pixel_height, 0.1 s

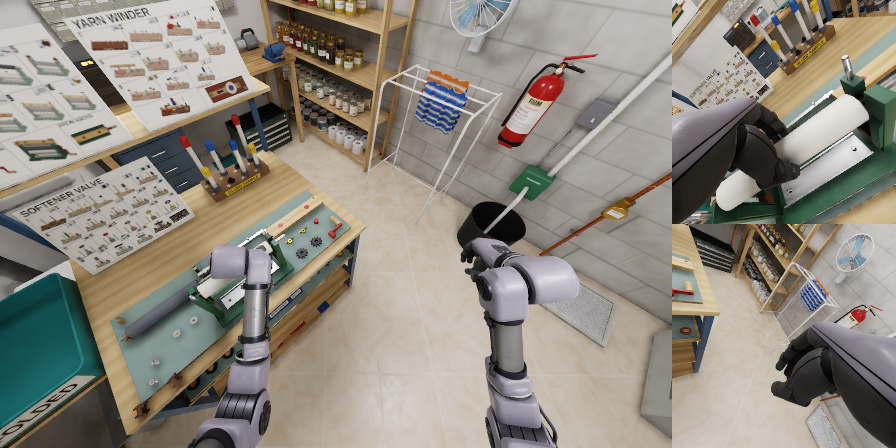R 357 560 257, 2 100 5, 14 -5 99, 16, tips 15 31 124, 22 63 125, 5 62 125, -11 40 66, -27 38 59. L -311 664 302, -3 100 -3, 68 0 -73, 37, tips 16 -22 124, 23 -74 125, 5 -74 126, -12 -43 56, -28 -41 51. Base. Head 0 55. Camera 852, 0 82 57, 100 0 0

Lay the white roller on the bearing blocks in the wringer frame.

R467264291t500500500i500500500m500501501r500500500l500500500 L241269156500500500485t505458482i498523494m500522492r500500500l500500500 B500500500
